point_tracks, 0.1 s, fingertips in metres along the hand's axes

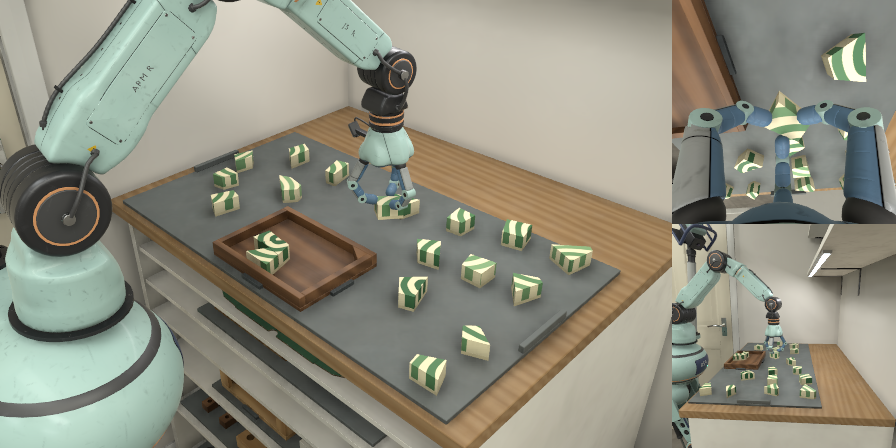R 91 -39 1255, 3 85 52, 99 -9 8, 32, tips 0 -23 132, 22 12 133, -22 10 133. Base. Camera 1592, -3 -85 -52
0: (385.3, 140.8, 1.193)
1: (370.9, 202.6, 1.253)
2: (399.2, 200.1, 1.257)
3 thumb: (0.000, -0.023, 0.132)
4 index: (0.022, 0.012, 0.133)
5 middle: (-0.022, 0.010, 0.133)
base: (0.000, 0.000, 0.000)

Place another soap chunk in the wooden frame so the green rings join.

0: (371.0, 145.5, 1.175)
1: (362.3, 209.1, 1.231)
2: (380.6, 204.0, 1.244)
3 thumb: (0.000, -0.018, 0.129)
4 index: (0.010, 0.006, 0.126)
5 middle: (-0.009, 0.007, 0.126)
